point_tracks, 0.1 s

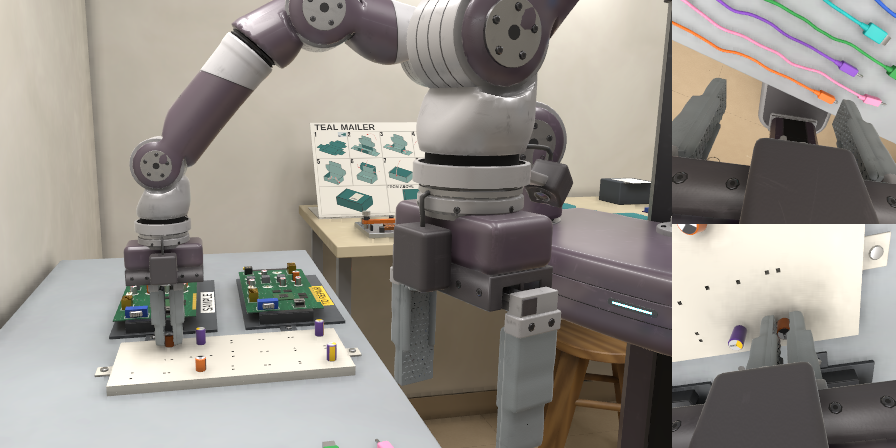R -219 143 834, 0 98 19, -98 4 -20, 11. L 82 110 414, 0 98 19, -48 -17 86, 94. Base. Camera 319, 0 -98 -19
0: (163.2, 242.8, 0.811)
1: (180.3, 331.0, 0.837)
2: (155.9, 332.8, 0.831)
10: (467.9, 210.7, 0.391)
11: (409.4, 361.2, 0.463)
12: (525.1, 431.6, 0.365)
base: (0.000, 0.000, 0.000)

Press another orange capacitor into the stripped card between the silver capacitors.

0: (163.2, 239.4, 0.811)
1: (175.8, 328.2, 0.836)
2: (160.1, 329.3, 0.832)
10: (468.2, 210.9, 0.391)
11: (409.4, 361.3, 0.463)
12: (525.1, 431.9, 0.365)
